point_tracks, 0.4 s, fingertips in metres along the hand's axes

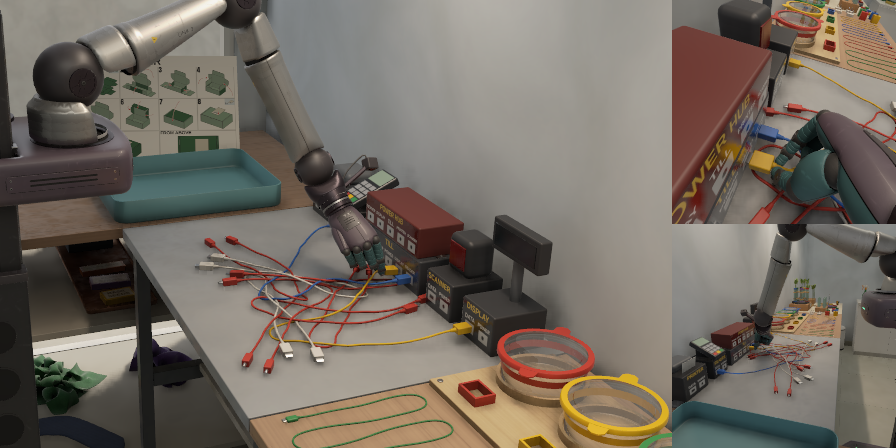R 83 88 1915, 36 81 47, 35 35 -87, 0, tips 16 39 123, 17 54 124, 7 45 63, -10 41 56, -22 41 52. Base. Camera 799, 4 -93 -36
0: (356.2, 218.1, 1.859)
1: (375.6, 265.8, 1.923)
2: (379.5, 269.8, 1.906)
3 thumb: (0.016, 0.039, 0.123)
4 index: (0.017, 0.054, 0.124)
5 middle: (0.007, 0.045, 0.063)
6 ring: (-0.010, 0.041, 0.056)
7 little: (-0.022, 0.041, 0.052)
base: (0.000, 0.000, 0.000)

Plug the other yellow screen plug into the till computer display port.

0: (357.5, 218.1, 1.872)
1: (378.8, 265.8, 1.934)
2: (381.9, 269.8, 1.916)
3 thumb: (0.019, 0.063, 0.112)
4 index: (0.021, 0.031, 0.112)
5 middle: (0.007, 0.045, 0.062)
6 ring: (-0.011, 0.043, 0.056)
7 little: (-0.022, 0.042, 0.051)
